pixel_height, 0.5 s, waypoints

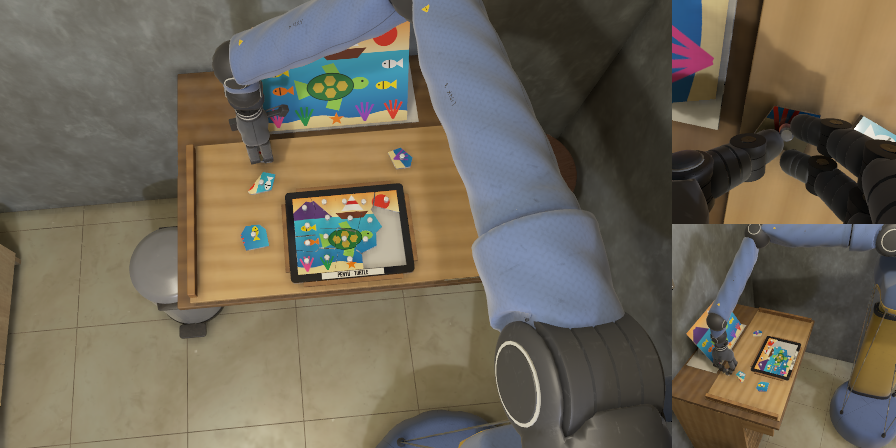R -192 1307 684, 0 100 0, 26 0 -97, 1, tips 0 -12 177, 15 14 179, -15 8 177. Base. Camera 1348, 0 94 35, 100 0 0

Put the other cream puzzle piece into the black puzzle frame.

R263147070500490500499t500504499i500495498m500500500 B500500500
